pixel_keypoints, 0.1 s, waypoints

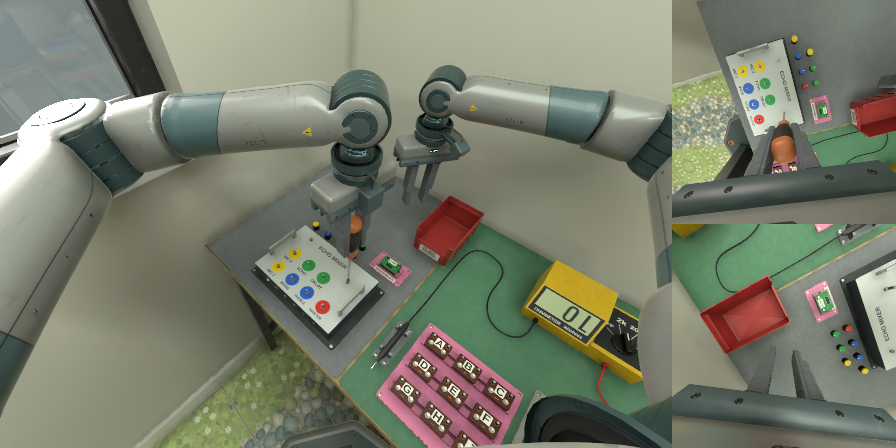R 190 -65 722, 0 65 76, -98 15 -13, 30. L 28 36 546, 0 66 75, 78 -48 41, 29. Base. Head -12 49. Camera 626, 0 -66 -76

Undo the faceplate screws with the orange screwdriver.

R588398498586457498567461499 L515455494518528475507526514 B500500500 E500500
